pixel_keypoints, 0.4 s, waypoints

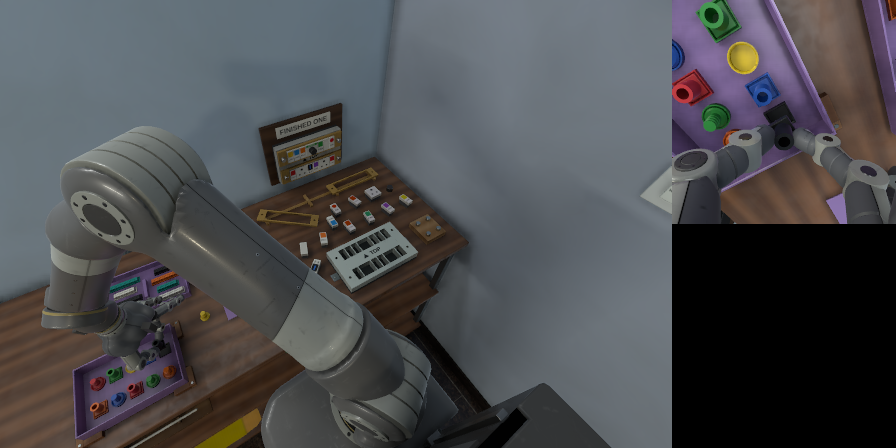R -457 300 767, 1 57 82, 1 -82 57, 14, tips 0 -20 175, 30 111 167, 0 17 178, -30 116 165. Base. Camera 843, 0 -65 -76

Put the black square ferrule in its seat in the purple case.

R298664527322688530325676518t500502499i500500500m500496498r500501499 B500500500
